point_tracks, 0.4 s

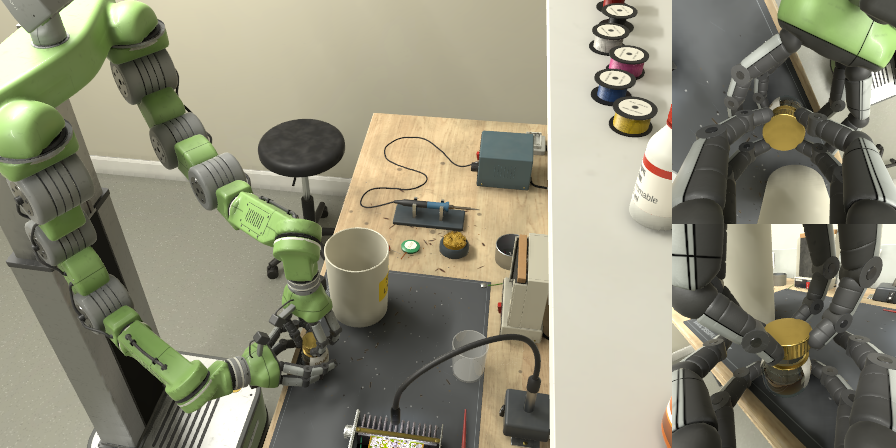R -43 249 1364, 87 -18 46, 48 56 -68, 106, tips 18 -62 147, 18 60 147, -18 34 149, -18 -30 148. L -45 226 1338, 8 78 62, -75 -36 55, 21, tips 19 18 145, 18 -19 145, -18 -21 145, -18 20 145. Camera 1119, -6 -75 -66
0: (257.8, 365.4, 1.308)
1: (299.4, 327.7, 1.406)
2: (328.5, 371.3, 1.321)
3: (0.018, -0.062, 0.147)
4: (0.018, 0.060, 0.147)
5: (-0.018, 0.034, 0.149)
6: (-0.018, -0.030, 0.148)
10: (305.1, 295.2, 1.264)
11: (304.3, 334.4, 1.350)
12: (319.8, 344.0, 1.327)
13: (0.019, 0.018, 0.145)
14: (0.018, -0.019, 0.145)
15: (-0.018, -0.021, 0.145)
16: (-0.018, 0.020, 0.145)

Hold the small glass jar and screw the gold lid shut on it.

0: (257.7, 365.3, 1.308)
1: (299.3, 327.6, 1.407)
2: (328.4, 371.2, 1.321)
3: (0.018, -0.061, 0.147)
5: (-0.018, 0.021, 0.147)
6: (-0.018, -0.020, 0.146)
10: (306.3, 299.8, 1.267)
11: (306.8, 337.9, 1.353)
12: (316.5, 344.4, 1.339)
13: (0.017, -0.005, 0.134)
14: (0.022, 0.015, 0.127)
15: (-0.014, 0.016, 0.124)
16: (-0.014, -0.017, 0.124)
